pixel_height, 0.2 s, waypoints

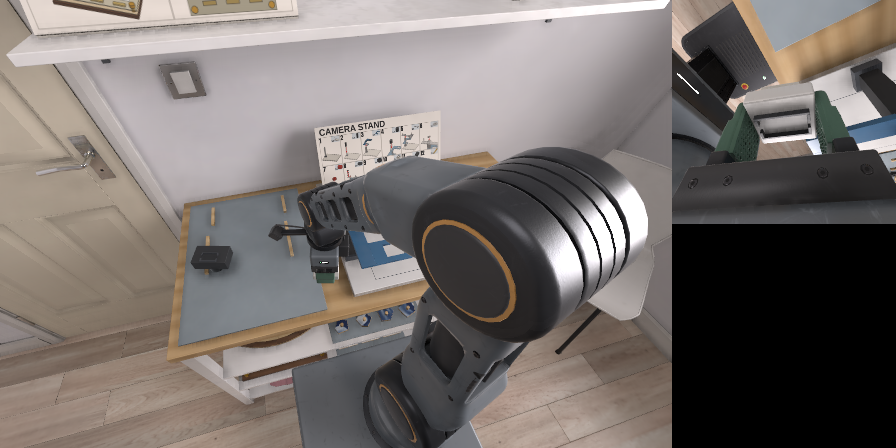R -22 544 337, 0 100 -1, 0 1 100, 55. Base. Head -15 50. Camera 737, 0 77 64, 100 0 0

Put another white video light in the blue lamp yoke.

R347258212500492499491 B500500500 E500500
